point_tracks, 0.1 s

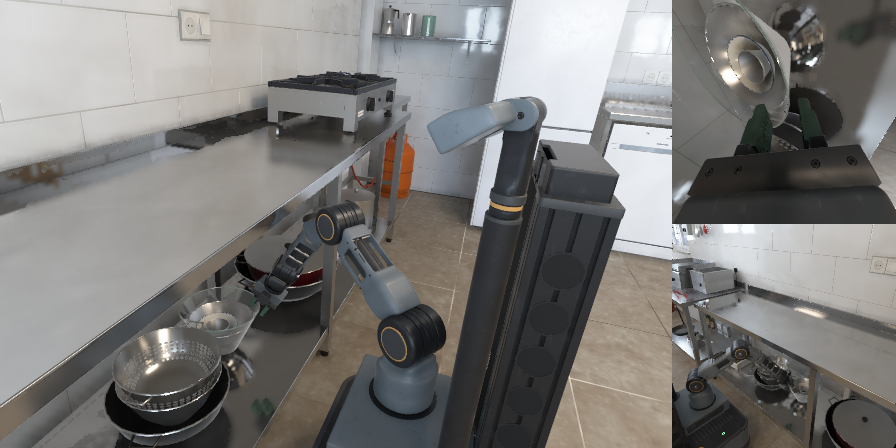R -251 270 1437, -52 70 49, 79 61 -5, 35. Camera 1031, 6 -92 -39
0: (274.9, 282.0, 1.379)
1: (252.0, 300.1, 1.439)
2: (264.9, 310.5, 1.436)

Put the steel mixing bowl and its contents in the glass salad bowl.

0: (284.7, 286.4, 1.346)
1: (256.5, 301.3, 1.407)
2: (278.4, 318.8, 1.402)
